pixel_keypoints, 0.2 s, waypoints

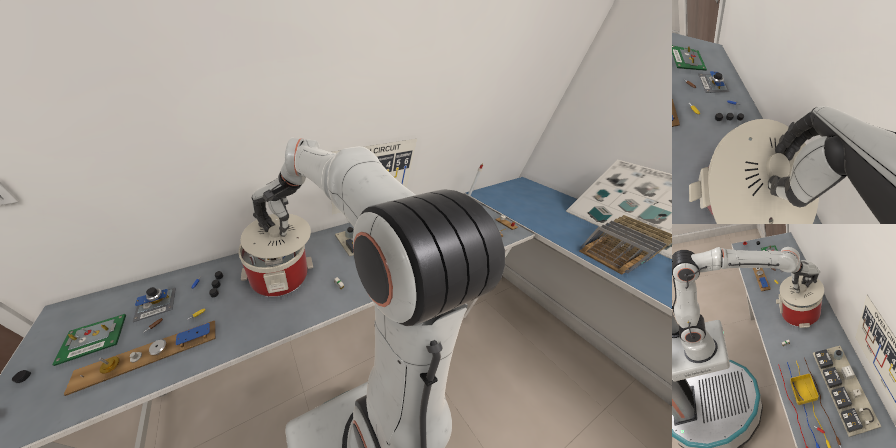R -201 12 737, 0 79 61, -84 -33 44, 40, tips 21 33 177, 34 93 178, 9 94 178, -14 60 79, -31 59 72. Camera 682, 0 -79 -61

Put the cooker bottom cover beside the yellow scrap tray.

R445455502456505507445498497t502519495i498489497m499490497r500500500l501499501
